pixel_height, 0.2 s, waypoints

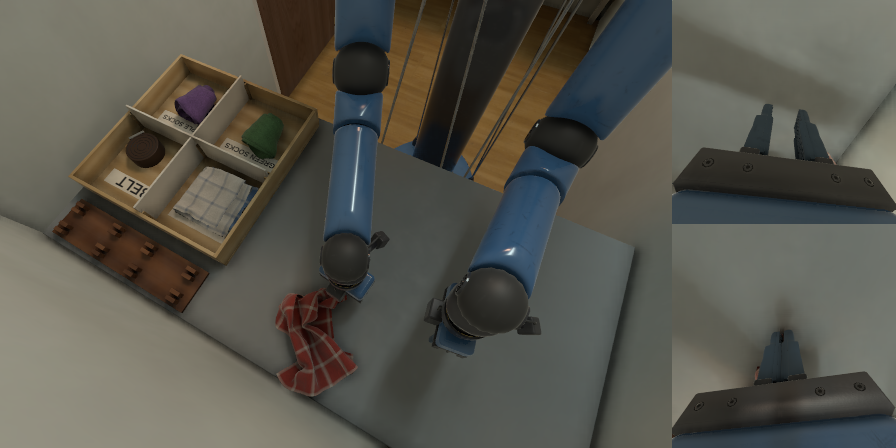R -6 718 144, 1 100 0, 81 -1 -58, 3. L 158 626 49, -3 100 -7, -35 -7 -94, 30. Base. Camera 731, -4 93 37, 100 4 0

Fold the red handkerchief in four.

R347286011500500500497 L440329105 B500500500
